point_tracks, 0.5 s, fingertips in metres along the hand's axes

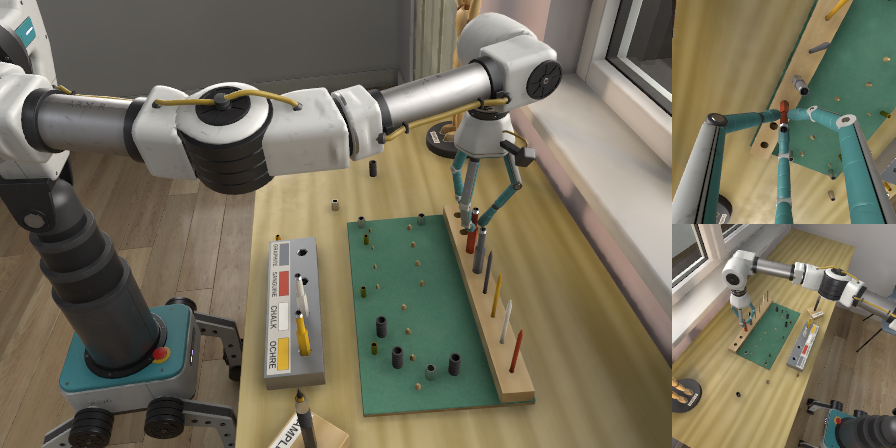R 229 -6 858, 8 75 65, -100 3 9, 12, tips 0 -12 199, 10 6 199, -12 7 199. Base. Camera 1411, -8 -76 -65
0: (480.7, 159.0, 0.779)
1: (483.1, 219.3, 0.856)
2: (463.5, 219.9, 0.859)
3 thumb: (0.000, -0.012, 0.199)
4 index: (0.010, 0.006, 0.199)
5 middle: (-0.012, 0.007, 0.199)
base: (0.000, 0.000, 0.000)

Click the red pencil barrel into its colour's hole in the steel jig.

0: (480.4, 160.3, 0.781)
1: (479.3, 220.4, 0.858)
2: (466.9, 220.8, 0.860)
3 thumb: (0.000, -0.003, 0.197)
4 index: (0.000, 0.000, 0.196)
5 middle: (-0.001, 0.001, 0.196)
